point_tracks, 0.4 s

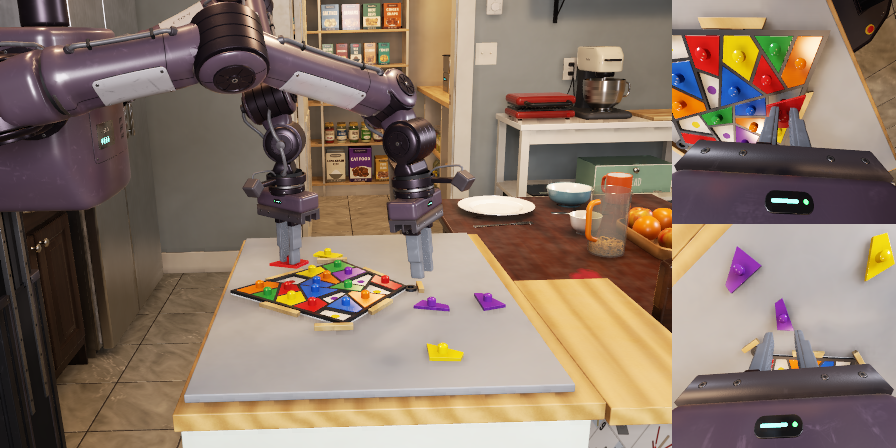R 140 71 1039, 12 97 22, -50 25 -83, 27. L -84 57 1153, 2 96 28, -76 -17 63, 13. Base. Camera 443, -2 -96 -28
0: (413.9, 194.4, 1.012)
1: (426.5, 261.8, 1.058)
2: (415.3, 270.8, 1.019)
10: (286.0, 190.2, 1.119)
11: (282.4, 252.9, 1.164)
12: (295.4, 256.5, 1.143)
base: (0.000, 0.000, 0.000)

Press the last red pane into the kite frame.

0: (416.5, 199.1, 1.012)
1: (429.0, 266.3, 1.058)
2: (417.9, 275.4, 1.019)
10: (285.7, 195.4, 1.122)
11: (284.6, 258.4, 1.162)
12: (292.5, 260.7, 1.149)
